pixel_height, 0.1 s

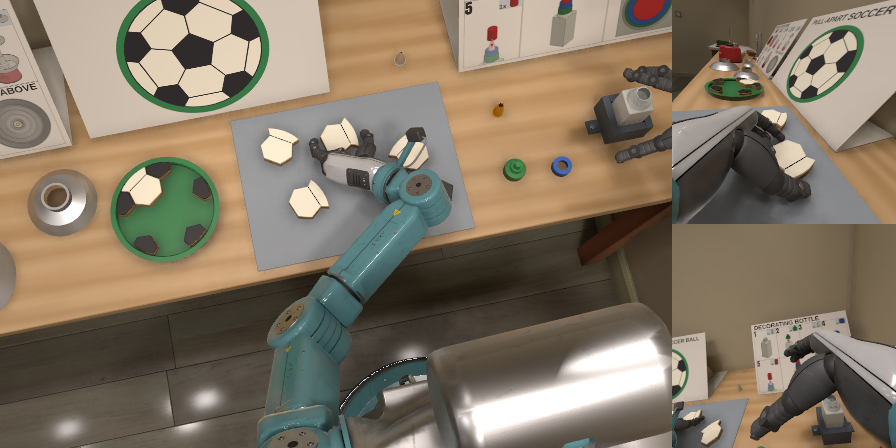R 407 1081 430, -78 59 20, 15 -13 98, 96, tips 15 -12 123, 21 106 124, 4 106 125. L 7 1332 485, -13 66 74, 99 0 17, 48, tips 15 -4 125, 15 -90 126, 6 -43 74. Base. Camera 1352, 0 97 25, 100 0 0

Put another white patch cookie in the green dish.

R628114271 L339139021500500500497t500497500i500504500m500500500
